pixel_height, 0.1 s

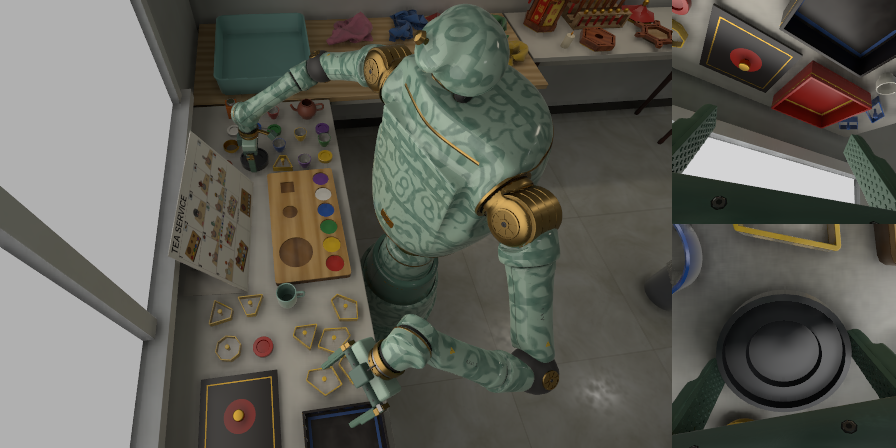R -259 1075 947, 0 100 0, 7 0 -100, 103. L 47 825 110, -57 77 -30, 47 0 -88, 110. Base. Camera 1095, 4 85 53, 100 -4 0

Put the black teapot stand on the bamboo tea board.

R254155031500500500492 L341391270 B500500500
